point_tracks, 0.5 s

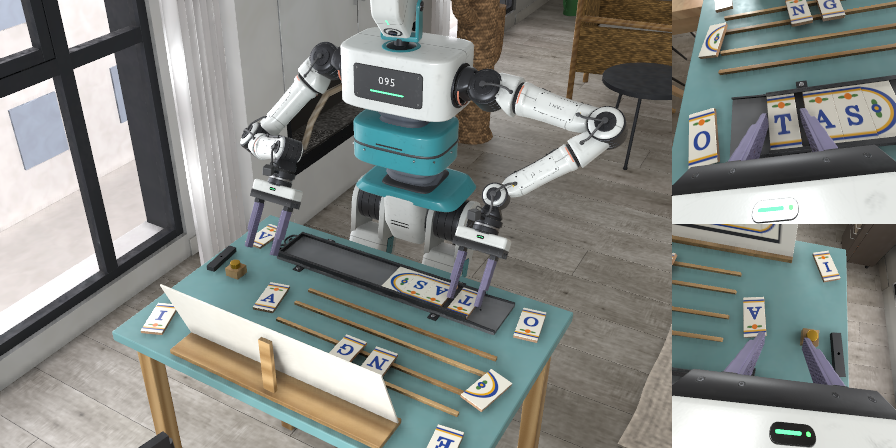R -191 59 1979, -27 96 3, -84 -25 48, 70. L 313 179 1861, -30 95 -2, -84 -26 47, 60. Base. Camera 1168, -4 -85 -52
0: (273.5, 201.0, 1.975)
1: (275.1, 250.4, 1.957)
2: (247.4, 241.1, 2.000)
10: (478.3, 249.6, 1.864)
11: (448.6, 291.8, 1.880)
12: (479.0, 301.7, 1.842)
base: (0.000, 0.000, 0.000)

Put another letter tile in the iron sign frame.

0: (254.4, 206.1, 1.958)
1: (258.1, 255.8, 1.938)
2: (228.8, 247.7, 1.976)
10: (484.8, 238.2, 1.844)
11: (453.2, 280.7, 1.863)
12: (488.2, 291.4, 1.821)
